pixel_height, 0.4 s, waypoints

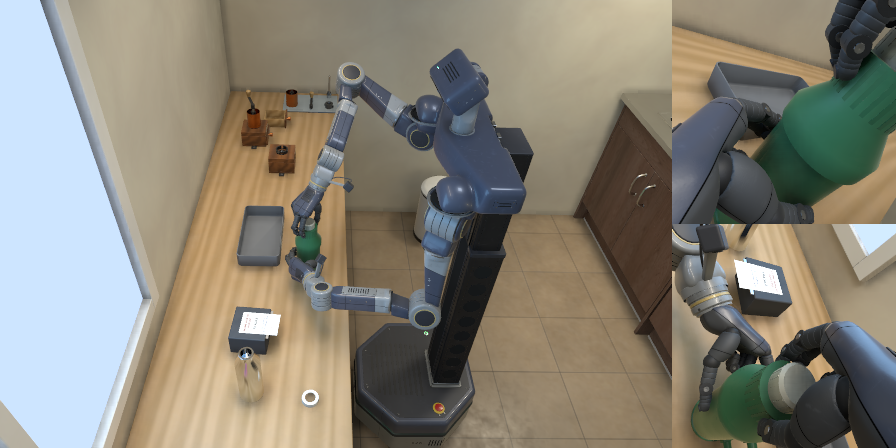R -51 1124 1206, 0 100 1, -67 1 -74, 50, tips 15 15 124, 24 80 125, 6 80 125, -10 41 58, -22 41 53. L -52 1238 1198, 27 34 90, 96 0 -29, 71, tips 15 -6 124, 24 -92 125, 5 -92 125, -10 -43 56, -22 -42 50. Base. Camera 1346, 2 67 74, 100 -3 0

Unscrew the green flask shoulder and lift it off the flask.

R307227223499447500485t503541487i498479496m500477494r500501498l500501498 L307254108500500500485t504457490i499523499m499521497r500500500l501501501 B500500500
